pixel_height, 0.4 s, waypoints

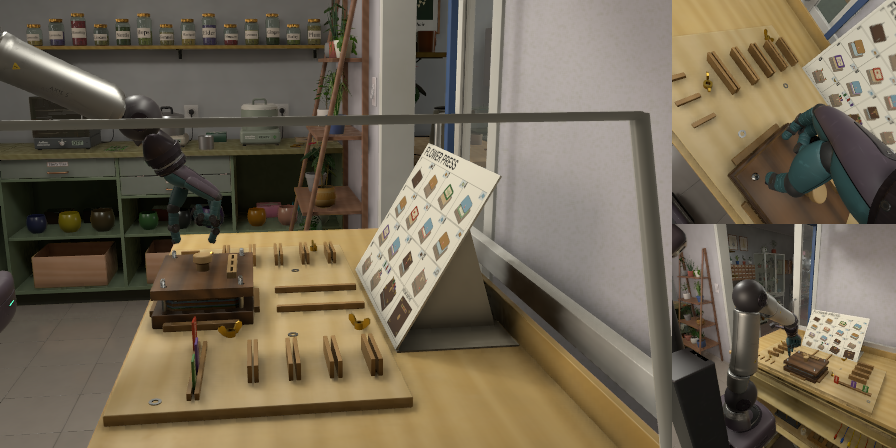R -260 310 1241, -10 99 -6, 88 12 47, 33, tips 15 13 125, 15 80 126, 6 44 74, -10 40 66, -21 39 60. Base. Camera 427, 0 23 97, 100 1 0

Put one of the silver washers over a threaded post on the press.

R193244090499568505501t500499500i500500500m500500501r500500500l500500500
